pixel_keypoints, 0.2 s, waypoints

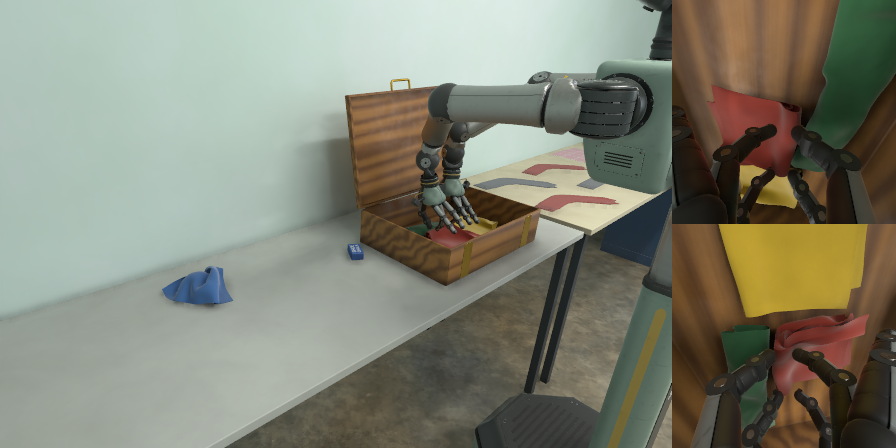R 397 -17 1591, -1 97 24, 64 19 -75, 18, tips 0 -19 145, 23 100 132, 0 17 146, -23 103 129. L 334 6 1541, 16 92 37, -63 -19 75, 16, tips 0 17 145, 23 -103 129, 0 -16 147, -23 -102 129. Base. Camera 684, 2 -91 -41

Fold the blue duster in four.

R612432497602480503614484499t500496500i500503497m500505500r500500500 L592443497588490503599494498t500504500i500501501m500495500r500499500 B500500500
